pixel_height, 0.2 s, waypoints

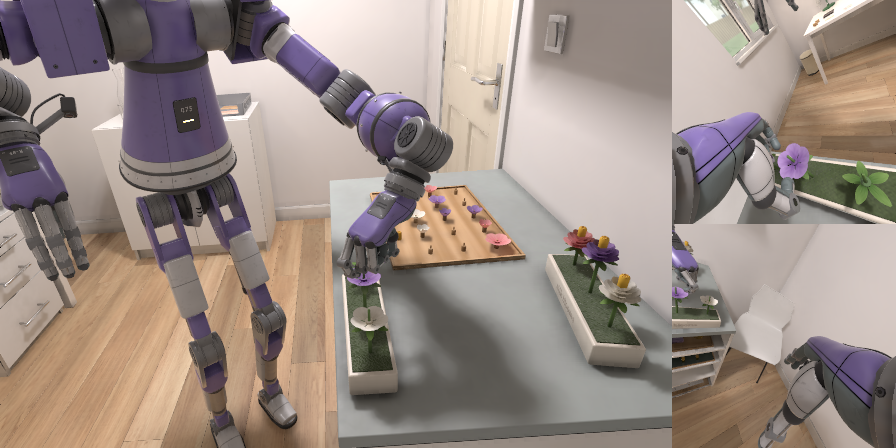R -377 269 485, 0 100 0, 61 0 -79, 96, tips 15 -12 123, 21 106 124, 4 106 125, -13 107 122. L 33 401 579, -1 100 0, 76 1 64, 29, tips 16 -17 107, 16 -77 107, 7 -43 73, -10 -40 65. Base. Camera 542, -3 47 88, 100 6 0

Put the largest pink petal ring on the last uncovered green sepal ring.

R068245273 L380263143500485500501t500500500i500500500m500500500r500500501 B500500500
